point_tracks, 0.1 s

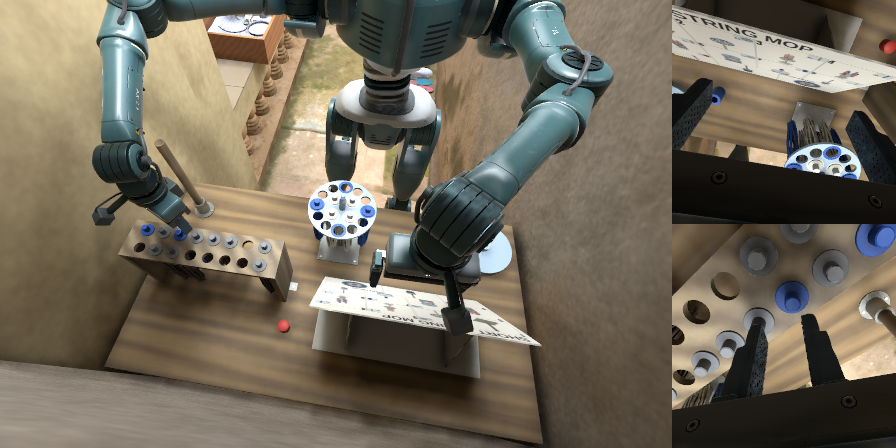R -344 0 680, 0 47 88, -83 -49 26, 29. L 120 95 485, -1 49 87, -99 -12 6, 110. Base. Camera 841, 2 -49 -87
0: (150.0, 192.6, 0.574)
1: (186.6, 228.7, 0.673)
2: (171.1, 217.6, 0.686)
10: (433.8, 252.4, 0.380)
11: (370.4, 277.7, 0.489)
12: (453.7, 289.0, 0.481)
base: (0.000, 0.000, 0.000)

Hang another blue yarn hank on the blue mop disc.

0: (147.3, 200.1, 0.589)
1: (183.0, 234.8, 0.688)
2: (168.3, 223.4, 0.702)
10: (434.0, 252.2, 0.380)
11: (370.6, 277.6, 0.489)
12: (453.9, 288.9, 0.481)
